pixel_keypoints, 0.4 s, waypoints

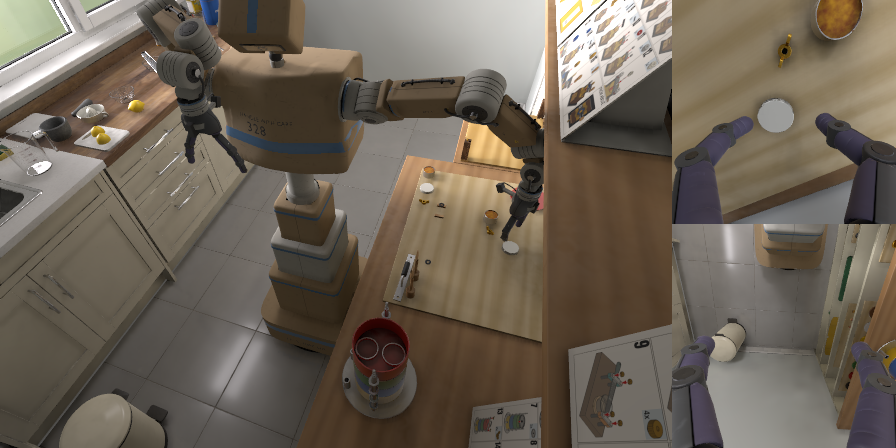R -293 -150 927, 7 67 74, 94 20 -26, 126, tips 0 -74 146, 0 74 147. L 526 18 1127, 7 67 74, 73 -54 42, 59, tips 0 38 146, 0 -37 147. Base. Camera 957, -7 -67 -74

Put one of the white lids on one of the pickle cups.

R364343500355400501406414501 L687471492684502493667526491t500500500i500500500 B500500500
